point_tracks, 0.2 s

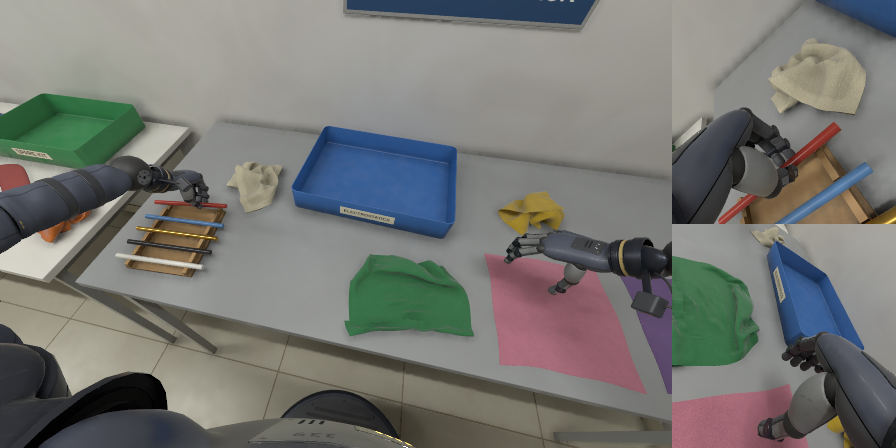R 408 102 565, -5 56 82, -68 -63 38, 80, tips 15 0 124, 21 94 125, 4 94 125, -12 95 121, -28 95 107. L -389 -63 782, 0 61 79, -25 76 -59, 6, tips 16 -36 124, 21 -57 126, 3 -56 125, -12 -51 121, -28 -52 110. Base. Head 10 52. Camera 641, 0 -61 -79
0: (576.7, 242.9, 0.466)
1: (554.9, 289.2, 0.546)
2: (509.1, 255.8, 0.584)
3: (0.015, 0.000, 0.124)
4: (0.021, 0.094, 0.125)
5: (0.004, 0.094, 0.125)
6: (-0.012, 0.095, 0.121)
7: (-0.028, 0.095, 0.107)
10: (181.4, 169.1, 0.687)
11: (197.6, 204.4, 0.774)
12: (202.5, 198.0, 0.790)
13: (0.016, -0.036, 0.124)
14: (0.021, -0.057, 0.126)
15: (0.003, -0.056, 0.125)
16: (-0.012, -0.051, 0.121)
17: (-0.028, -0.052, 0.110)
base: (0.000, 0.000, 0.000)
head: (0.175, 0.909)

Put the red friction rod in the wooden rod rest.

0: (576.8, 242.9, 0.466)
1: (555.0, 289.3, 0.546)
2: (509.1, 255.8, 0.584)
3: (0.015, -0.001, 0.124)
10: (182.3, 170.6, 0.691)
11: (198.9, 204.8, 0.780)
12: (202.7, 199.9, 0.792)
13: (0.018, -0.057, 0.115)
14: (0.020, -0.044, 0.121)
15: (0.004, -0.050, 0.122)
16: (-0.012, -0.050, 0.120)
head: (0.177, 0.909)
